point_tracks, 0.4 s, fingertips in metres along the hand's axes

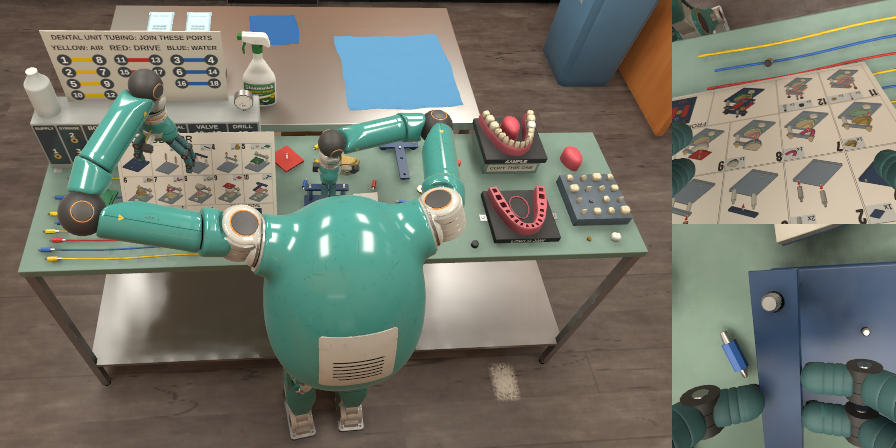R -27 -105 1715, -7 44 89, 3 90 -44, 18, tips 0 -19 129, 12 17 130, -12 17 130. L -418 -155 1425, -5 60 80, -99 -15 5, 107, tips 0 63 146, 12 -61 147, -12 -61 147. Base. Camera 1387, 6 -59 -81
0: (328.3, 165.8, 1.607)
1: (325.9, 181.8, 1.723)
2: (326.2, 193.0, 1.706)
3 thumb: (0.000, -0.019, 0.129)
4 index: (0.012, 0.017, 0.130)
5 middle: (-0.012, 0.017, 0.130)
10: (155.2, 124.2, 1.329)
11: (139.8, 156.2, 1.428)
12: (189.9, 163.9, 1.422)
13 thumb: (0.000, 0.063, 0.146)
14 index: (0.012, -0.061, 0.147)
15 middle: (-0.012, -0.061, 0.147)
base: (0.000, 0.000, 0.000)

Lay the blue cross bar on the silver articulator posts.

0: (329.0, 158.7, 1.602)
1: (326.8, 177.2, 1.717)
2: (327.2, 191.3, 1.690)
3 thumb: (0.000, -0.025, 0.129)
4 index: (0.012, 0.022, 0.130)
5 middle: (-0.012, 0.022, 0.130)
10: (105.9, 125.0, 1.318)
11: (98.1, 158.5, 1.415)
12: (139.4, 163.1, 1.414)
13 thumb: (0.000, 0.053, 0.145)
14 index: (0.012, -0.043, 0.146)
15 middle: (-0.012, -0.043, 0.146)
